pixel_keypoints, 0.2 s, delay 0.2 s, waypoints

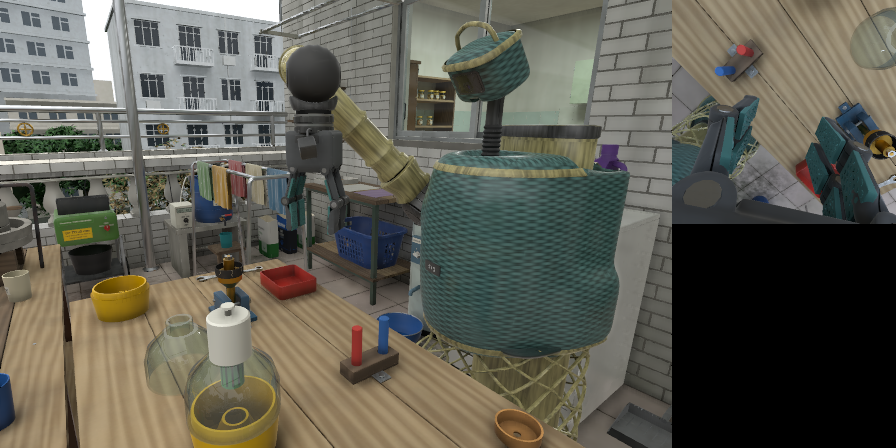R -34 -7 656, 1 97 25, -93 -9 36, 62. Camera 390, 0 -97 -25

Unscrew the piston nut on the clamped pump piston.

R434400567441509536432494591
